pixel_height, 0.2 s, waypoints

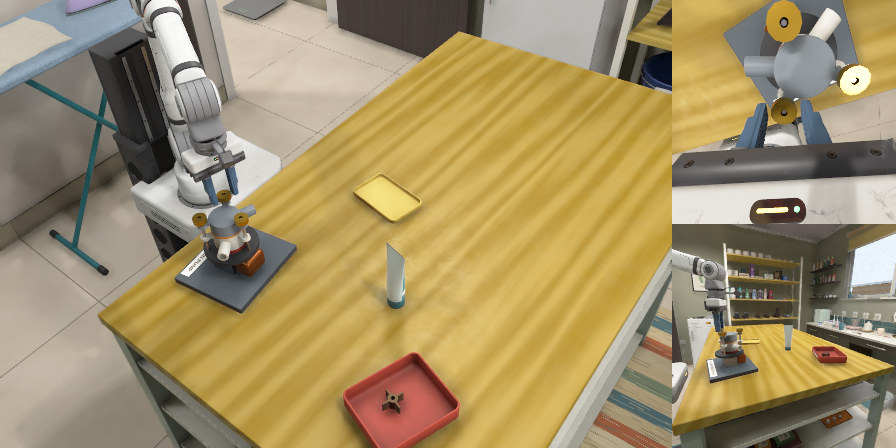R -295 854 978, 1 100 -1, -81 0 -59, 37. Camera 1025, -5 70 71, 100 7 0

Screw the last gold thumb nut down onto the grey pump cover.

R222192171500477500506
